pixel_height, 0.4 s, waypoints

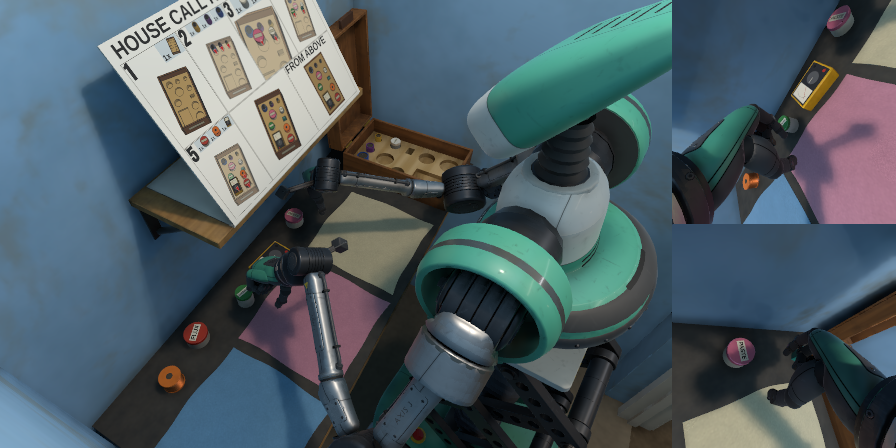R -72 842 810, 7 99 8, -35 -5 94, 41, tips 15 9 124, 15 85 125, 7 44 74, -10 40 66, -21 40 59. L -161 826 512, -19 96 -18, 69 0 -73, 18, tips 15 -24 124, 15 -70 125, 6 -43 74, -10 -40 66, -21 -39 60. Base. Camera 912, -2 76 65, 100 3 0

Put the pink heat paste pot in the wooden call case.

R295208055498519504501t500500500i500500500m500499499r500500500l500500500 L271295085500500500501t500500500i500500500m500500500r500500499l500500500 B500500500
